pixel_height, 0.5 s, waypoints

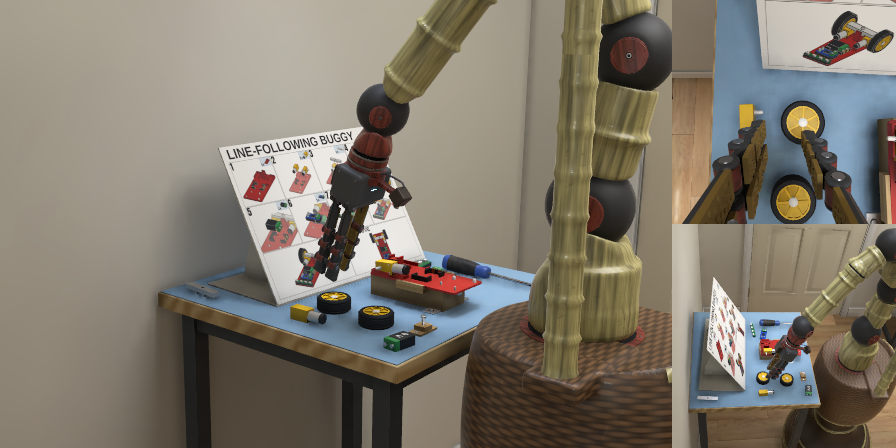R 4 437 1515, -26 94 21, 61 -1 79, 35. Camera 534, 0 24 97, 100 -1 0

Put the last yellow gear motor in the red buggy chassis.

R312279075500499502500
